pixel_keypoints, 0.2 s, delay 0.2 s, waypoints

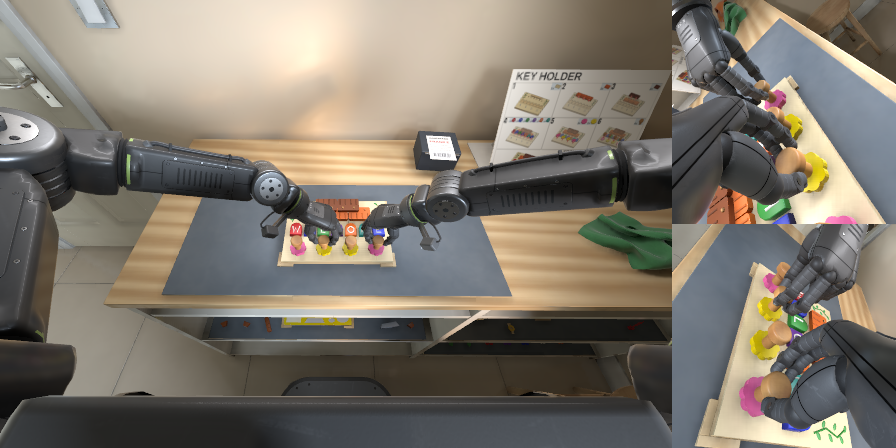R 100 37 592, 0 59 81, -94 -28 21, 21, tips 13 23 104, 20 56 106, 5 56 105, -8 34 50, -18 34 44. L -30 38 593, -1 59 81, -100 1 -2, 21, tips 14 -23 104, 20 -56 105, 5 -57 105, -8 -33 49, -18 -34 45. Base. Head 0 54. Camera 570, 0 -59 -81

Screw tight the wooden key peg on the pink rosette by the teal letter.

R549473502545528498538516505t500510497i498492498m500494498r500501498l500500500 L484474497482519506491526489t499488497i499507498m501508497r500500499l500499498 B500500500
